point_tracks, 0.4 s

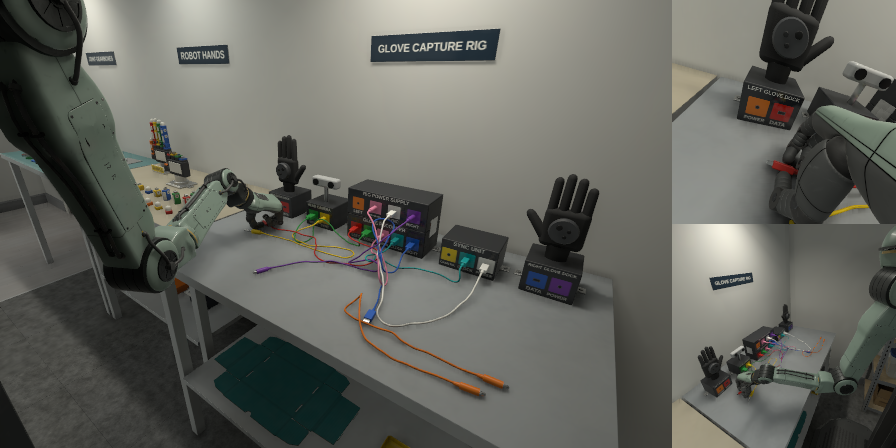R -230 6 1141, -6 73 68, 82 -36 46, 5, tips 22 39 129, 24 74 131, 8 52 90, -13 48 80. Base. Camera 467, 1 -92 -40
0: (262.7, 196.5, 1.059)
1: (262.3, 226.3, 1.135)
2: (269.1, 223.6, 1.146)
3: (0.022, 0.039, 0.129)
4: (0.024, 0.074, 0.131)
5: (0.008, 0.052, 0.090)
6: (-0.013, 0.048, 0.080)
base: (0.000, 0.000, 0.000)

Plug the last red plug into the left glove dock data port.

0: (268.7, 196.6, 1.072)
1: (263.7, 227.2, 1.139)
2: (270.4, 225.3, 1.152)
6: (-0.013, 0.048, 0.079)
